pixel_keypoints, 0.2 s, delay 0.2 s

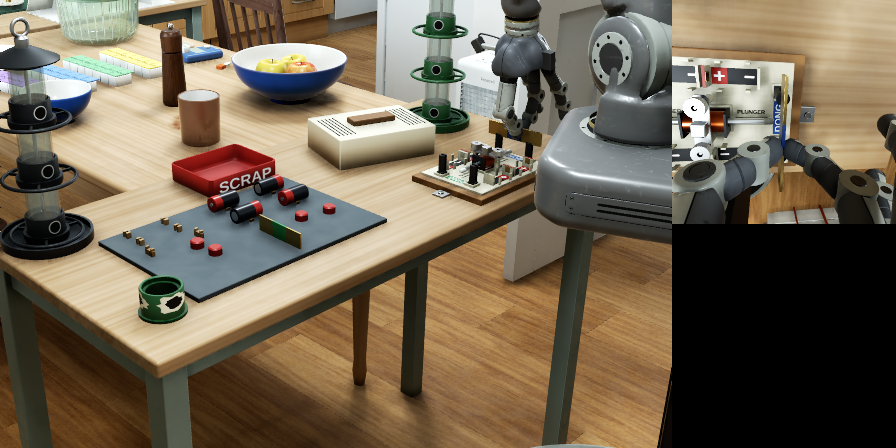R 335 -179 1734, 9 86 50, 71 -41 58, 0, tips 0 -12 175, 30 95 176, 0 7 177, -30 95 176. Base. Camera 1403, 1 -91 -42

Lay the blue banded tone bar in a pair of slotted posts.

R682275505677371504686364506t500517492m500474486r500500500 B500500500
